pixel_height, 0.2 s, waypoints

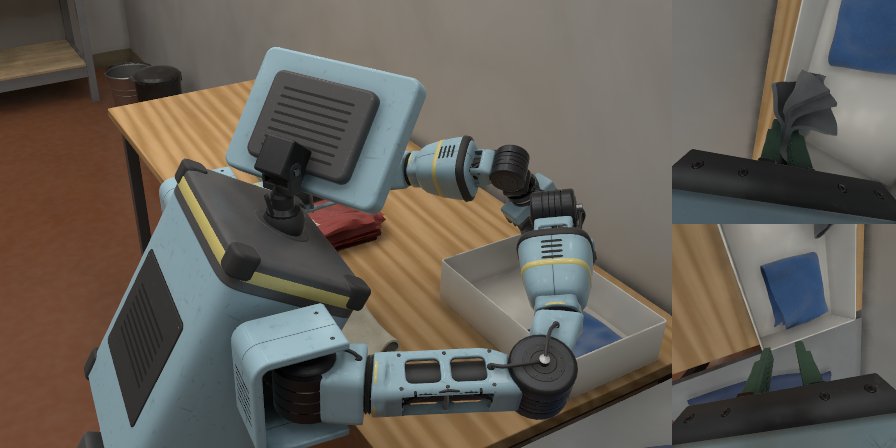R 405 875 1204, 27 95 13, 84 -30 45, 32. L 434 905 1499, 50 83 26, -73 56 -39, 10. Base. Camera 1085, -1 51 86, 100 2 0

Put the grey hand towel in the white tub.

R568297209 L544235162501500498490 B500500500
